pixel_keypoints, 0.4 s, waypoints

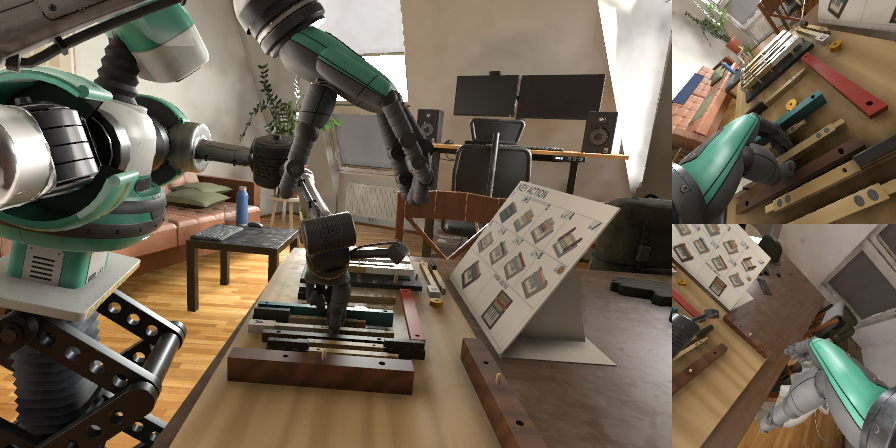R 13 -34 411, -4 98 20, 99 2 13, 96, tips 15 -12 123, 21 106 124, 4 106 125, -13 107 122, -28 104 102. L -2 177 760, -6 97 25, -4 25 -97, 16, tips 15 -32 124, 24 -63 126, 6 -62 125, -10 -40 66, -22 -39 59. Base. Camera 352, 5 -98 -20

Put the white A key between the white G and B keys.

R520242500t500500500 L502553500498655510498647490t500495500i500506500m500505500r500500499l500500500 B500500500
